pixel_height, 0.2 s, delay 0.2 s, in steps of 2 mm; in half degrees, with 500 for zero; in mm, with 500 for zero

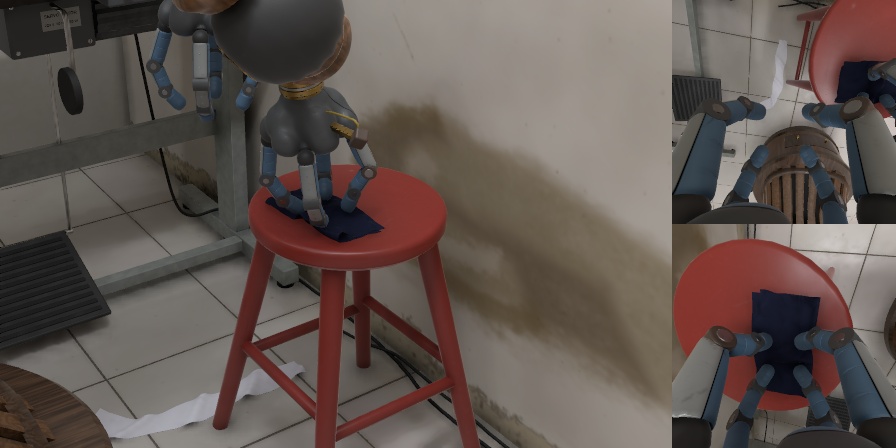R -15 606 1194, 14 98 12, -99 13 10, 49, tips 0 -35 179, 34 -1 178, -1 34 178, -34 0 179. L -182 495 1312, 0 100 1, 100 0 -1, 73, tips 0 46 179, 46 0 179, 0 -46 179, -46 0 179. Camera 1078, 0 47 88, 100 -1 0

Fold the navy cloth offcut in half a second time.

R319203235500500500488t500506500i495501500m501494500r508500500 L210097291500500500501t500500500i500500500m500499500r500500500
